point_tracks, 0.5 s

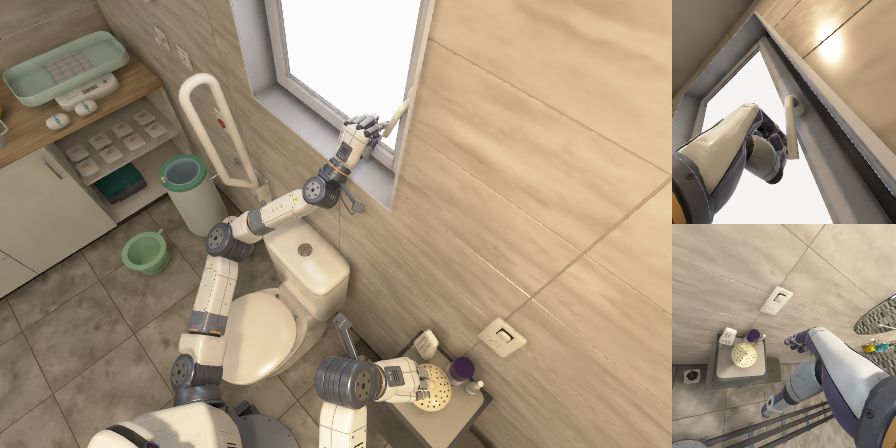R 114 318 788, 1 52 85, 98 -18 10, 96, tips 15 -12 123, 21 106 124, 4 106 125, -13 107 122, -28 104 102. L 116 -234 908, 73 -58 35, 1 53 85, 0, tips 21 -45 81, 17 -47 124, 6 -43 74, -10 -40 66, -22 -39 60. Base. Camera 2168, -1 -52 -85
0: (398.2, 365.9, 0.686)
1: (363.0, 384.5, 0.782)
2: (417.6, 371.8, 0.794)
3: (0.015, -0.012, 0.123)
4: (0.021, 0.106, 0.124)
5: (0.004, 0.106, 0.125)
6: (-0.013, 0.107, 0.122)
7: (-0.028, 0.104, 0.102)
10: (347.4, 150.1, 0.866)
11: (383.8, 127.0, 0.917)
12: (384.6, 120.7, 0.900)
13: (0.021, -0.045, 0.081)
14: (0.017, -0.047, 0.124)
15: (0.006, -0.043, 0.074)
16: (-0.010, -0.040, 0.066)
17: (-0.022, -0.039, 0.060)
base: (0.000, 0.000, 0.000)

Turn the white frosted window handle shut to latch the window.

0: (398.9, 366.2, 0.687)
1: (363.6, 384.8, 0.783)
2: (418.1, 372.1, 0.795)
10: (356.7, 159.7, 0.861)
11: (392.7, 136.2, 0.912)
12: (393.8, 130.0, 0.895)
14: (0.018, -0.043, 0.122)
15: (0.006, -0.044, 0.074)
16: (-0.010, -0.040, 0.067)
17: (-0.022, -0.038, 0.060)
